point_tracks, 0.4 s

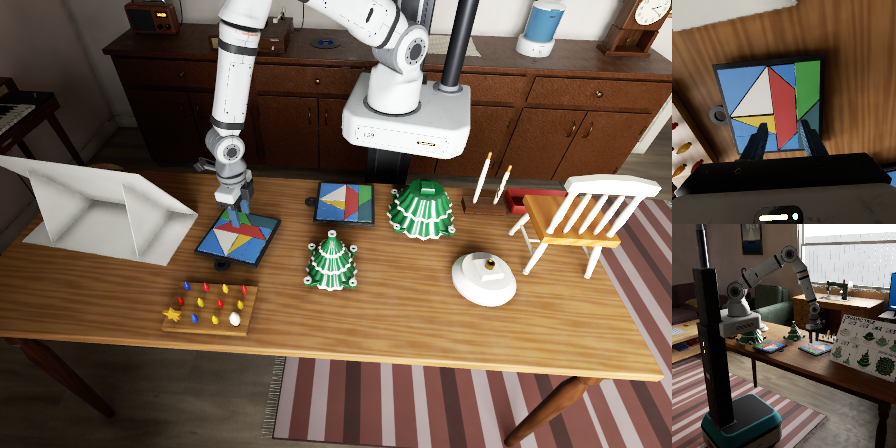R -255 -21 1001, -2 71 71, 26 -68 68, 46. Base. Camera 774, 2 -71 -71
0: (232.1, 179.7, 0.916)
1: (234.3, 223.3, 0.978)
2: (245.0, 207.0, 1.023)
base: (0.000, 0.000, 0.000)

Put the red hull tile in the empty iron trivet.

0: (237.9, 162.7, 0.854)
1: (234.9, 218.4, 0.897)
2: (256.0, 186.5, 0.982)
